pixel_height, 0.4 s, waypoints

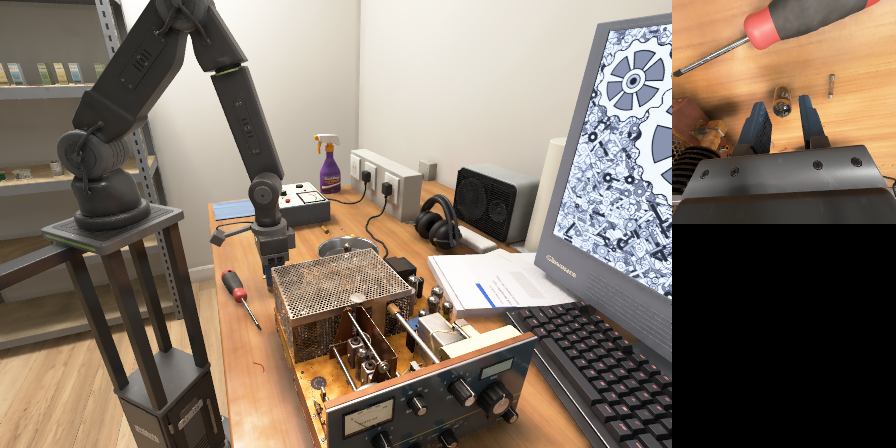R -136 387 608, 0 100 0, -35 0 94, 34. Camera 435, 0 41 91, 100 1 0

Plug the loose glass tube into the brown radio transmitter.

R273275041500500500466
